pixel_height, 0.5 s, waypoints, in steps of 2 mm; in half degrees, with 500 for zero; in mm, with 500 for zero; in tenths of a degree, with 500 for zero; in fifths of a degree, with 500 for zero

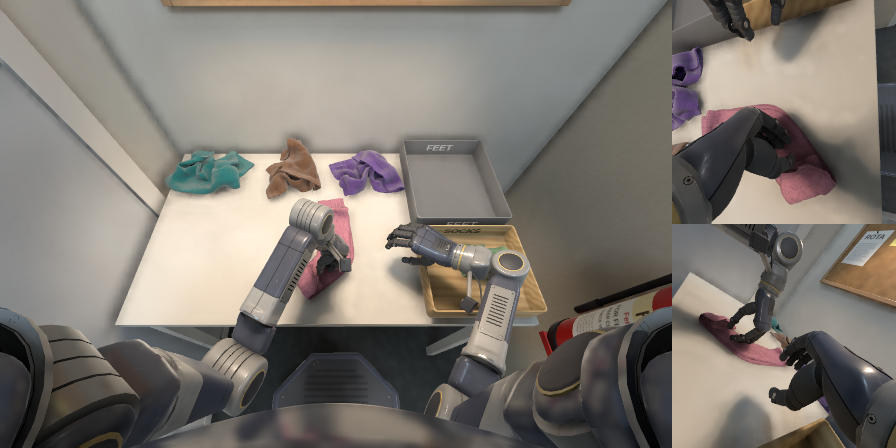R 158 625 305, -50 82 29, -71 -57 42, 45, tips 15 16 124, 21 77 125, 4 77 125, -12 77 121, -28 79 109. L -29 677 281, -36 90 -26, -73 -44 -52, 16, tips 15 -31 125, 21 -62 125, 4 -62 126, -12 -63 121, -28 -64 109. Base. Head 0 58. Camera 1508, 0 85 53, 100 0 0

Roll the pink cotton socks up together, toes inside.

R397251441500500500501t500500500i499500501m500500500r500500500l500500500 L331263415519499473501t500500500i500500500m500501500r500500500l500500500 B499500500 E501499
